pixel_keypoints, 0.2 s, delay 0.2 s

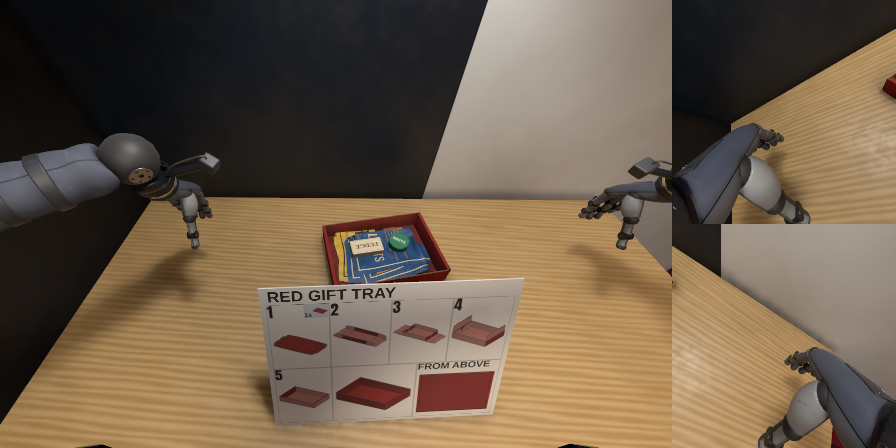R 601 9 601, -4 83 56, 14 -55 82, 96, tips 15 -12 123, 21 106 124, 4 106 125, -13 107 122, -28 104 102. L -298 7 588, 5 83 56, 20 54 -82, 96, tips 15 12 123, 21 -104 125, 4 -106 125, -12 -106 121, -28 -104 102. Base. Head 0 49. Camera 1440, 0 -66 -75

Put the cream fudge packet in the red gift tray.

done
